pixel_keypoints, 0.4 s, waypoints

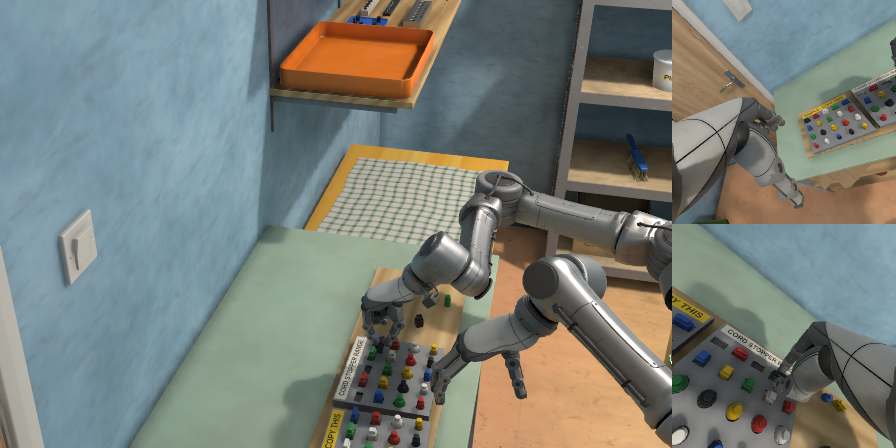R 90 231 1762, 0 86 51, -97 -13 22, 1, tips 16 37 134, 17 61 135, 7 48 68, -11 46 60. L 219 248 1339, 0 87 50, 100 1 -2, 104, tips 9 10 133, 25 -112 135, 6 -113 135, -11 -113 131. Base. Camera 1164, 1 -86 -50

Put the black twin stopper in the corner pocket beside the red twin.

R525646450528723452520720452t501511497i502490496m500500500r500499501 L649647499683744499602742499 B500500500
